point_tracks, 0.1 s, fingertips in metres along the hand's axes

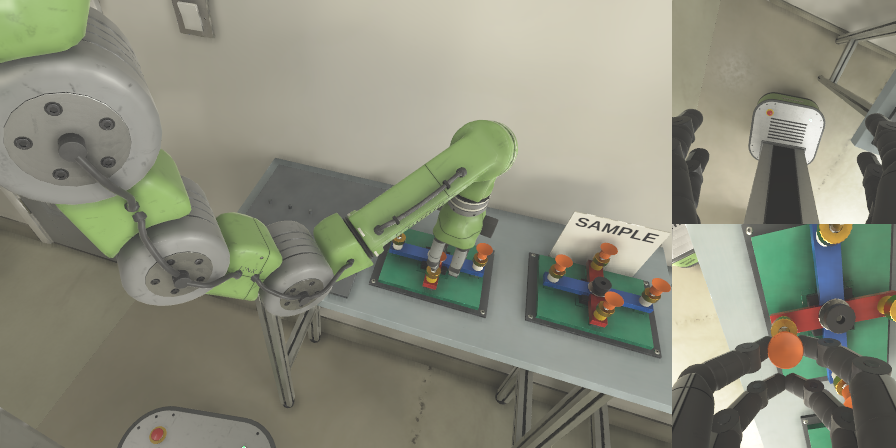R 199 69 771, -1 67 74, 49 -65 59, 12, tips 18 -13 146, 18 15 146, -18 7 147, -18 -5 147. L -433 -107 842, 0 67 74, 100 -1 2, 126, tips 18 74 147, 18 -74 147, -18 -74 147, -18 74 147. Base. Camera 721, 0 -67 -74
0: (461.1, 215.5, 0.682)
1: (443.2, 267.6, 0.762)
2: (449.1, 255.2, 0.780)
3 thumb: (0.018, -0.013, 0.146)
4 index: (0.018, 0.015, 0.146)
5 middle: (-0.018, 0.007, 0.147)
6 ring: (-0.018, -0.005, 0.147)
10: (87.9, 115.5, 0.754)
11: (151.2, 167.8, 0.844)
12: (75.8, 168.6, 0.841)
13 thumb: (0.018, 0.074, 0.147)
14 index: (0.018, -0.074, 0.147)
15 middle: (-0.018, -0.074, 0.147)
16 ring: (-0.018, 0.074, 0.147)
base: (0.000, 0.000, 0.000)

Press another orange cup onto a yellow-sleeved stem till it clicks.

0: (461.0, 215.6, 0.682)
1: (444.4, 265.4, 0.765)
2: (448.2, 257.5, 0.777)
3 thumb: (0.018, -0.008, 0.144)
4 index: (0.018, 0.009, 0.144)
5 middle: (-0.018, -0.004, 0.143)
6 ring: (-0.018, 0.005, 0.143)
10: (87.7, 115.5, 0.753)
11: (151.1, 167.8, 0.843)
12: (75.7, 168.6, 0.841)
